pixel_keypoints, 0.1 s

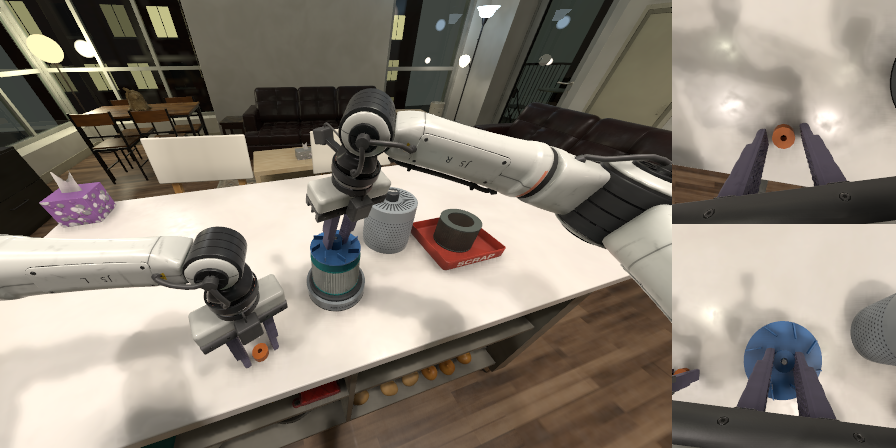R -1 33 474, -15 59 79, 88 -29 38, 26. L -147 245 435, -1 79 62, 82 -35 46, 44. Base. Head -5 38. Camera 475, 0 -79 -62

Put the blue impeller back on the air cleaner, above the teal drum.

R509469510490529510507520505 B500500500
